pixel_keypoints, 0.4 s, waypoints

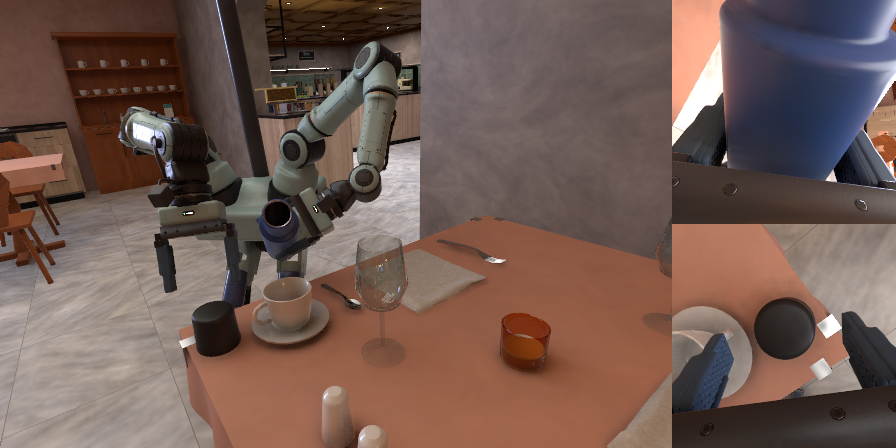R -217 90 611, 15 99 -1, -99 15 -8, 94. L -132 28 779, -87 50 0, -49 -85 19, 77. Camera 1156, -7 -94 -34

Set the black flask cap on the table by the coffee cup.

R347388494403478508334508488 L486475500427491498446545501
